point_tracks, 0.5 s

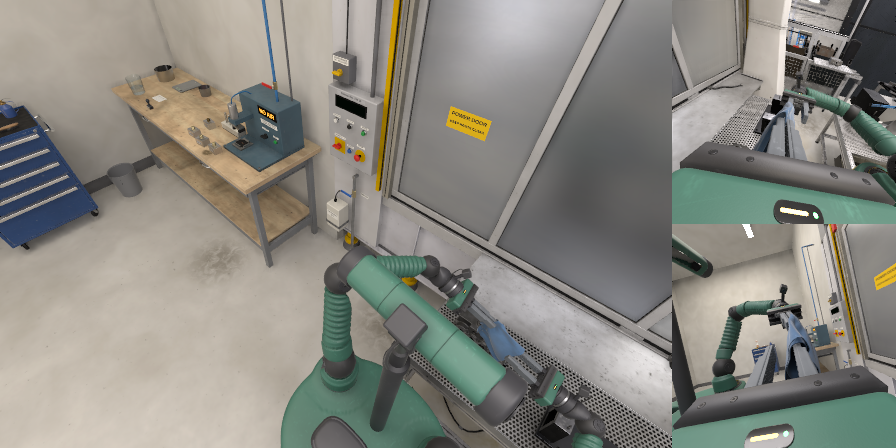R 549 406 1042, -70 -66 29, 70 -52 49, 30. L 494 314 1068, 73 67 -12, -62 57 -54, 3. Base. Camera 1442, -1 -69 -72
0: (545.8, 384.6, 1.007)
1: (508.2, 359.6, 1.030)
2: (515.3, 348.0, 1.055)
10: (461.2, 295.3, 1.082)
11: (489.0, 324.3, 1.062)
12: (491.6, 319.1, 1.074)
base: (0.000, 0.000, 0.000)

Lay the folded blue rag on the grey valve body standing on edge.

0: (557.0, 381.8, 0.981)
1: (513.6, 359.1, 1.024)
2: (520.6, 347.4, 1.048)
10: (454.3, 302.6, 1.144)
11: (485.5, 328.0, 1.087)
12: (488.3, 323.8, 1.097)
